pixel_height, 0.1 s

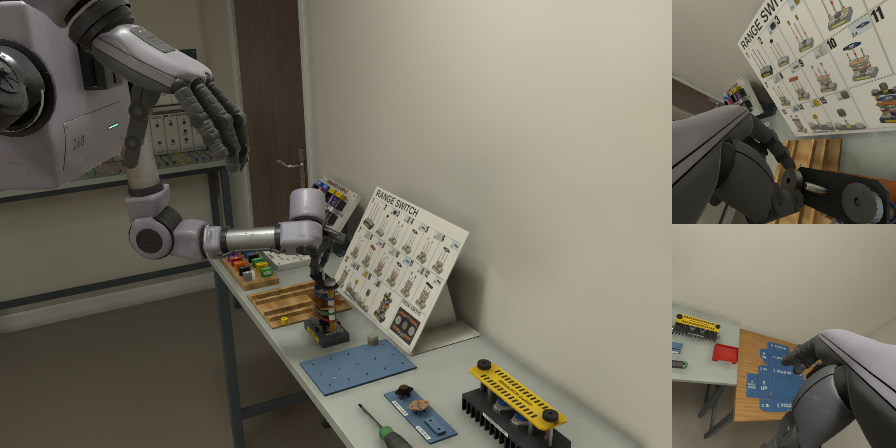R -166 153 663, 0 100 0, 100 0 -9, 96, tips 15 -12 123, 26 105 124, 5 106 125, -16 106 122, -40 102 103. L -67 591 1386, -22 96 18, -35 9 -93, 10, tips 15 -27 125, 22 -61 125, 5 -44 67, -12 -42 59, -27 -39 54. Base. Camera 752, -1 33 94, 100 4 0

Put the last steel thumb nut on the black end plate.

R183156599 L317265157500505500490t501494499i500506498m500500499r500500500l500500500
